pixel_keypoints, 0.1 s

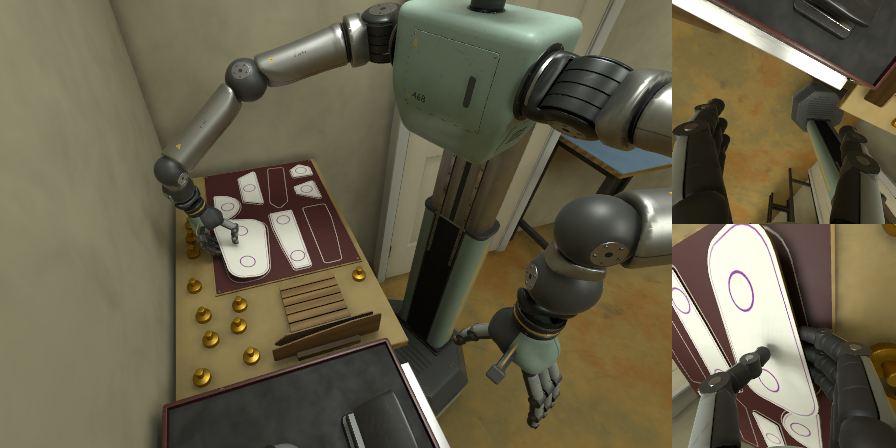R -331 57 1083, 32 65 69, -92 37 8, 32, tips 0 -25 145, 23 24 147, 0 25 146, -23 25 146. L 263 238 577, -1 73 68, -63 -53 57, 126, tips 0 76 145, 23 -74 147, 0 -74 147, -23 -74 147. Base. Camera 1676, 2 -74 -67

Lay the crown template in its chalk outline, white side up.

R369491506400524505382535506t500499500i500501500m500500500r500503500 L688659500 B500500500
